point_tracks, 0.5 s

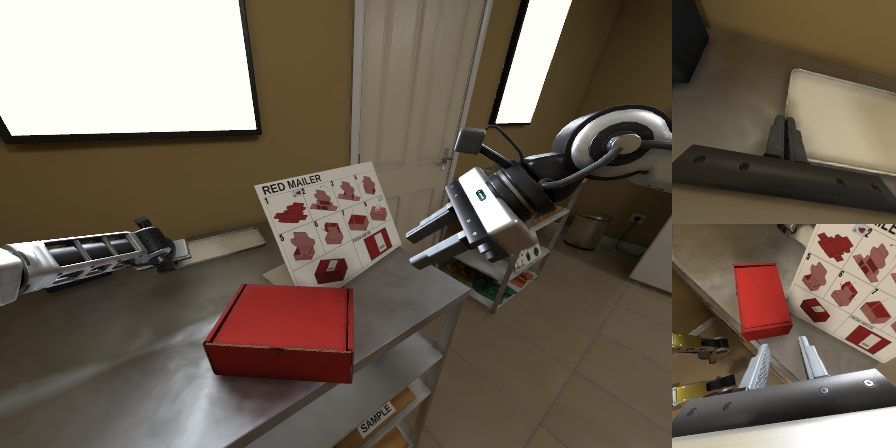R 122 35 332, -62 53 58, 11 -67 73, 40. L -481 107 657, -41 30 86, 85 -22 48, 3. Base. Camera 1258, 0 -90 -43
0: (502.8, 198.8, 0.262)
1: (420.7, 262.8, 0.310)
2: (414.2, 232.4, 0.354)
10: (159.9, 251.8, 0.553)
11: (175.6, 258.3, 0.662)
12: (166.2, 260.7, 0.651)
base: (0.000, 0.000, 0.000)

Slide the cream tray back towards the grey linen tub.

0: (502.6, 199.1, 0.263)
1: (420.6, 262.9, 0.310)
2: (414.2, 232.6, 0.354)
10: (178.7, 246.9, 0.589)
11: (192.5, 250.3, 0.703)
12: (178.4, 253.7, 0.685)
